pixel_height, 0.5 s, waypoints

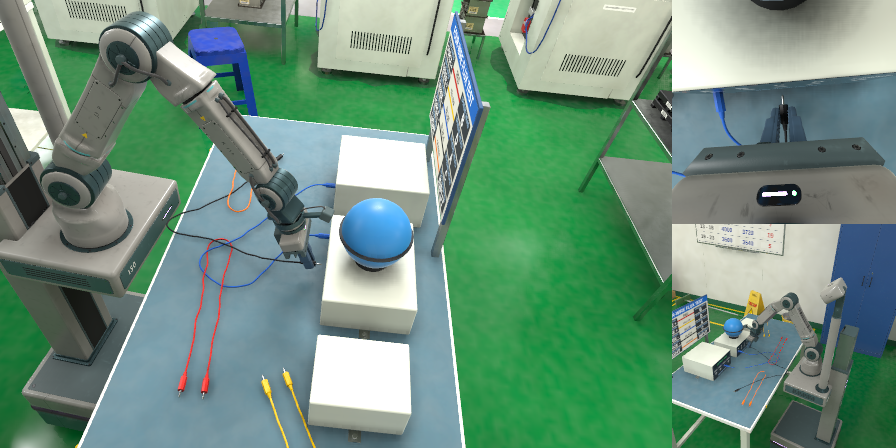R 0 851 727, 33 94 -2, -8 1 -100, 11. Base. Camera 904, 5 71 71, 100 -7 0

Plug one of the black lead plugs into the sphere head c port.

R317260054500500500489 B500500500
